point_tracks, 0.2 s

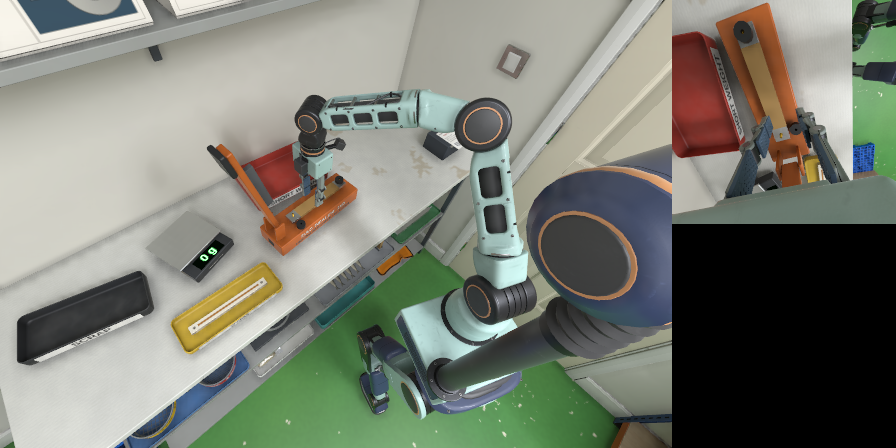R -71 -89 921, -6 56 83, 70 62 -37, 44. Base. Camera 873, 6 -56 -82
0: (311.6, 165.1, 0.822)
1: (304.6, 187.5, 0.933)
2: (318.8, 199.9, 0.909)
base: (0.000, 0.000, 0.000)

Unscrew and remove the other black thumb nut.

0: (316.2, 160.4, 0.828)
1: (312.8, 181.6, 0.943)
2: (318.2, 197.3, 0.910)
